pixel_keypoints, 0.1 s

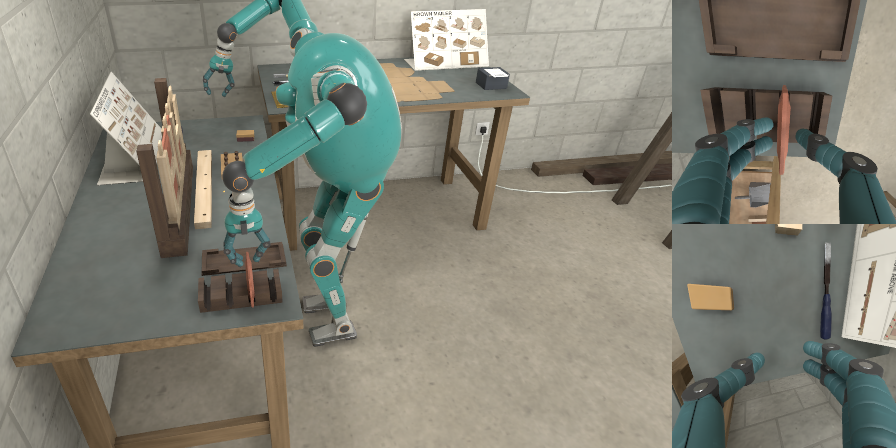R -477 -530 2085, -28 81 52, -94 -12 -32, 42, tips 0 -30 145, 12 29 147, -12 29 147. L -224 86 1322, -1 83 56, 98 -10 16, 24, tips 0 21 145, 12 -20 146, -12 -20 146. Base. Camera 1703, 1 -82 -57

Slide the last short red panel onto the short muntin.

R386258500389304501371299499t500500500i500500500m500499500 L408499508419555507405558508t500500501i500501500m500501500
